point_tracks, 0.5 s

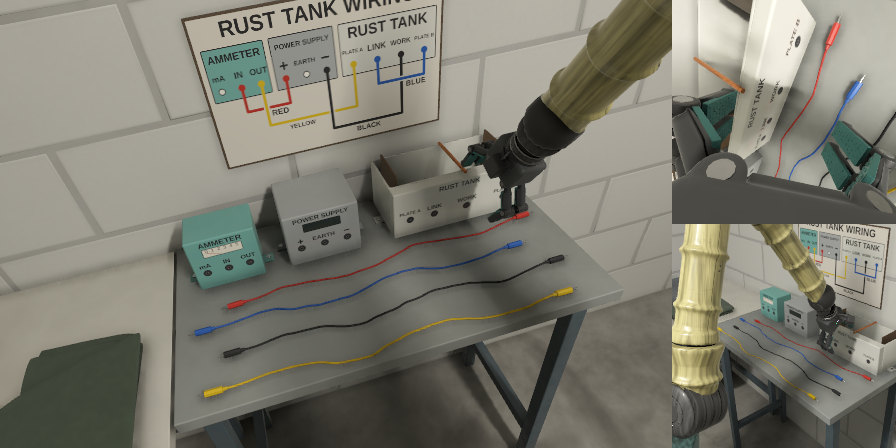R 294 -68 889, -15 38 91, 33 89 -31, 112. Camera 1503, -11 -76 -64
0: (515.7, 157.3, 0.779)
1: (470.1, 160.1, 0.909)
2: (499.2, 218.0, 0.868)

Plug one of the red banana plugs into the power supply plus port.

0: (547.5, 146.9, 0.781)
1: (503.6, 155.8, 0.916)
2: (537.4, 210.4, 0.864)
